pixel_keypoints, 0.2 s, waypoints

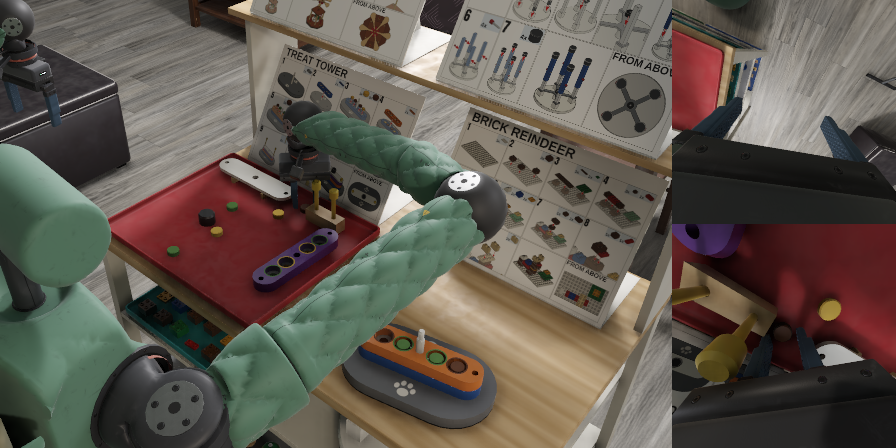R -70 -51 1648, -1 79 61, -100 4 -6, 34. L -647 -240 1559, -1 80 61, -86 -32 40, 110. Camera 989, 1 -79 -61

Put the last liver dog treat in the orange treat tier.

R468399500477465500460466500 L188256501181322501223345501
